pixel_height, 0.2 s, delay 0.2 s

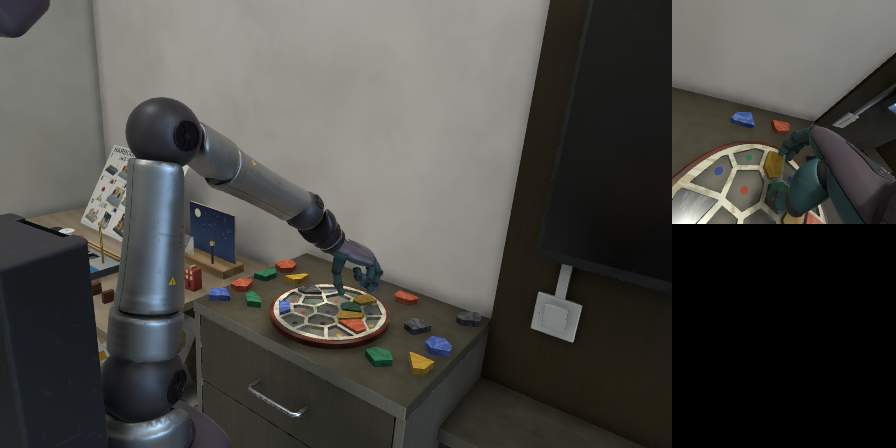R 73 488 1005, 8 99 9, 93 -10 35, 49, tips 15 15 124, 23 79 126, 7 79 126, -10 41 62, -22 40 56. Base. Camera 548, 2 32 95, 100 -6 0

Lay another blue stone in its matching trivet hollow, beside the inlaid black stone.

R366269058492437500501t500500500i500500500m500501500r500500503l501499504 B500500500
